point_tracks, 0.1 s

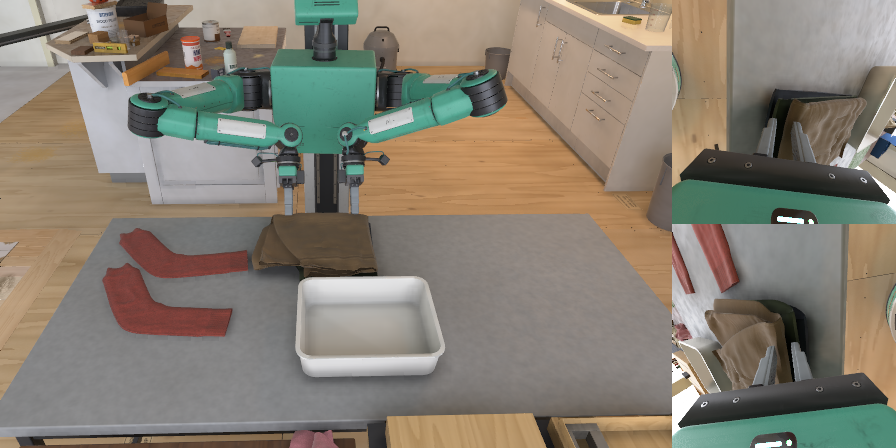R -132 -36 1433, 1 100 -2, -3 2 100, 22. L 53 -40 1443, 2 100 -2, 4 -2 -100, 22. Base. Camera 815, 1 -83 -55
0: (287.4, 167.4, 1.435)
1: (287.5, 209.8, 1.412)
2: (288.3, 210.4, 1.454)
10: (352.7, 166.5, 1.446)
11: (354.2, 208.4, 1.422)
12: (353.1, 209.2, 1.465)
base: (0.000, 0.000, 0.000)

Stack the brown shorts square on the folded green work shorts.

0: (287.0, 164.7, 1.433)
1: (287.3, 207.7, 1.418)
2: (288.2, 207.4, 1.460)
10: (352.4, 163.8, 1.444)
11: (353.8, 206.4, 1.429)
12: (352.8, 206.1, 1.471)
